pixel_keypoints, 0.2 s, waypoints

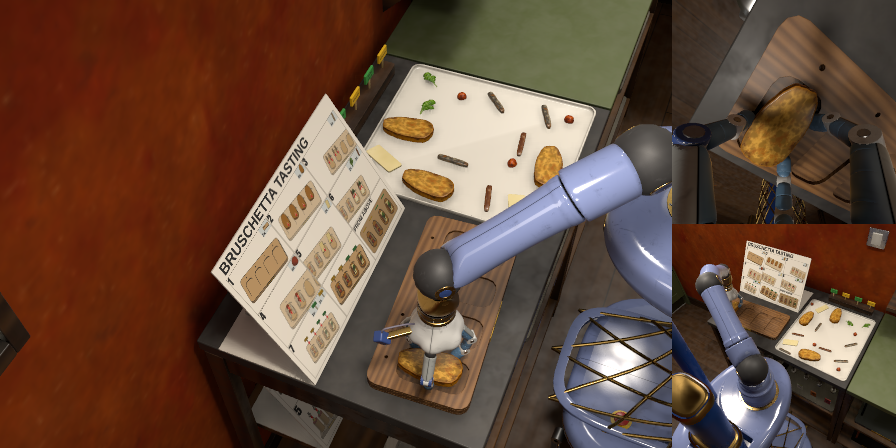R 165 229 1422, 7 62 78, 27 -77 59, 63, tips 0 -45 145, 32 19 144, -32 18 144. Base. Camera 1309, -7 -62 -78

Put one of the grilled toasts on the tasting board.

R598646502592729505600677499t500512498i499492499m500493499 B500500500
